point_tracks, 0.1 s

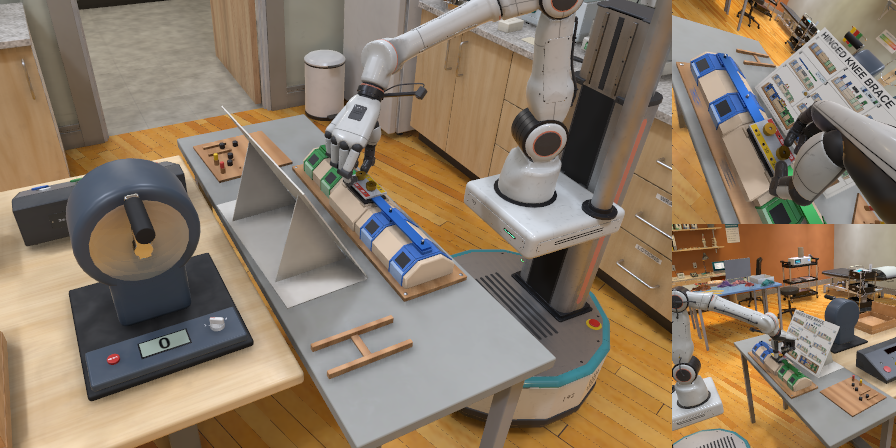R 54 -110 1404, -2 81 59, -52 49 -70, 16, tips 24 40 154, 24 93 156, 8 61 105, -14 57 94, -31 55 85. Base. Camera 825, 2 -81 -59
0: (359.4, 133.6, 1.333)
1: (360.6, 174.6, 1.416)
2: (353.3, 181.1, 1.391)
3: (0.024, 0.040, 0.154)
4: (0.024, 0.093, 0.156)
5: (0.008, 0.061, 0.105)
6: (-0.014, 0.057, 0.094)
7: (-0.031, 0.055, 0.085)
base: (0.000, 0.000, 0.000)

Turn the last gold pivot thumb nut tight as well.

0: (359.2, 133.9, 1.333)
1: (359.7, 174.8, 1.417)
2: (354.5, 181.9, 1.389)
3: (0.023, 0.040, 0.154)
4: (0.024, 0.094, 0.157)
7: (-0.030, 0.055, 0.085)
